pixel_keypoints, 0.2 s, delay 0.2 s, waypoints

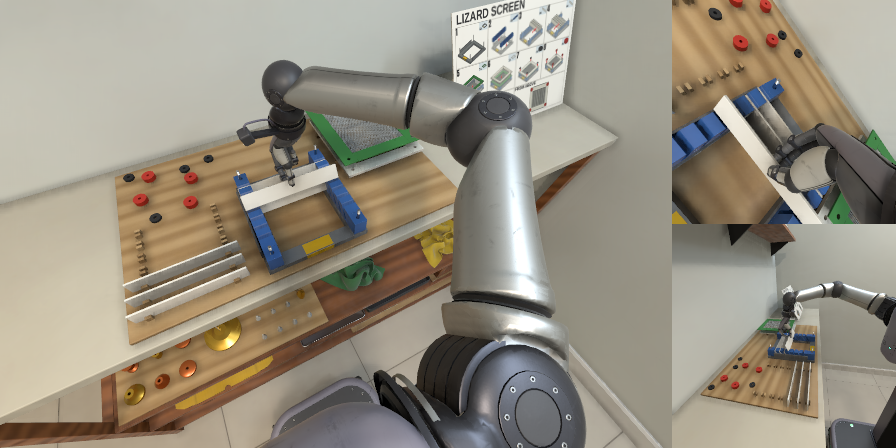R -96 -91 602, 21 85 49, -46 -35 81, 0, tips 13 32 104, 20 45 104, 5 44 105, -9 36 47. Base. Head -27 56. Camera 1414, 0 -56 -83

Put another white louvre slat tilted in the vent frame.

R438355514457442512454439512t501511496i499495498m499493496r500500500 B500500500
